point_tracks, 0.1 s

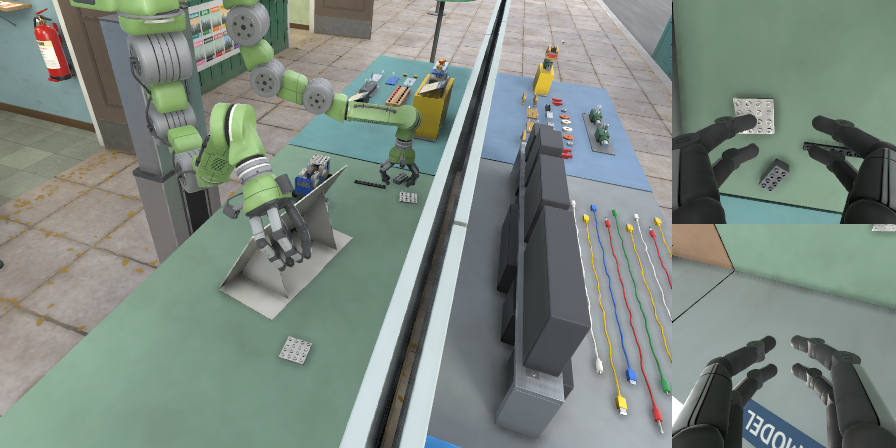R -75 57 722, 42 91 -4, 34 -11 94, 16, tips 18 -16 147, 18 16 147, -18 16 146, -18 -16 146. L 229 -154 1544, -4 79 61, -99 -12 8, 57, tips 19 37 137, 18 -36 137, -18 -36 137, -18 36 137. Base. Camera 880, 5 -79 -61
0: (263.6, 193.4, 0.727)
1: (287.4, 257.8, 0.705)
2: (296.3, 254.0, 0.738)
3: (0.018, -0.016, 0.147)
4: (0.018, 0.016, 0.147)
5: (-0.018, 0.016, 0.146)
6: (-0.018, -0.016, 0.146)
10: (401.3, 152.6, 1.471)
11: (386.4, 180.3, 1.547)
12: (407.1, 182.6, 1.541)
13: (0.019, 0.037, 0.137)
14: (0.018, -0.036, 0.137)
15: (-0.018, -0.036, 0.137)
16: (-0.018, 0.036, 0.137)
base: (0.000, 0.000, 0.000)

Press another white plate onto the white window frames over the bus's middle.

0: (262.7, 192.9, 0.727)
1: (286.5, 257.2, 0.705)
2: (295.5, 253.4, 0.739)
5: (-0.018, 0.017, 0.147)
6: (-0.018, -0.016, 0.147)
10: (401.0, 152.4, 1.471)
11: (386.1, 180.1, 1.547)
12: (406.9, 182.4, 1.541)
14: (0.018, -0.036, 0.136)
base: (0.031, 0.013, 0.000)
